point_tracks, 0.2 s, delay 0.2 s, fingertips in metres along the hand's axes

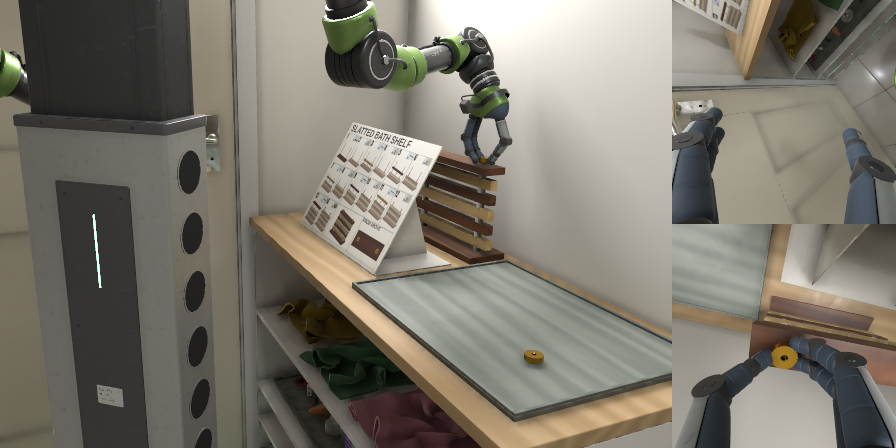R 325 -147 1399, -2 96 29, -68 -23 70, 17, tips 0 -19 143, 12 15 146, -12 15 145. L -416 -38 1384, 33 43 84, -30 89 -34, 126, tips 0 75 145, 12 -74 147, -12 -74 147. Base. Camera 475, 2 -96 -28
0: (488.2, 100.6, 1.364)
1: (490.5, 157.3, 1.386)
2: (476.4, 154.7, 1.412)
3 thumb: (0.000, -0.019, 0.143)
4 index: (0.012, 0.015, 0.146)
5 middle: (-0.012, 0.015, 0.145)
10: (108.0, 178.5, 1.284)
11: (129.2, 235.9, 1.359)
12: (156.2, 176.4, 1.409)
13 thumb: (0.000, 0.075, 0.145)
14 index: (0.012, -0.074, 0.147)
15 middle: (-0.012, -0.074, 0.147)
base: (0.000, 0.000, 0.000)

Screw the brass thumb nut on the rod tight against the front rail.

0: (488.6, 100.3, 1.365)
1: (491.3, 157.4, 1.382)
2: (476.5, 154.4, 1.414)
3 thumb: (0.000, -0.021, 0.143)
4 index: (0.012, 0.016, 0.146)
5 middle: (-0.012, 0.017, 0.145)
10: (108.0, 178.6, 1.284)
11: (129.2, 235.9, 1.359)
12: (156.2, 176.4, 1.409)
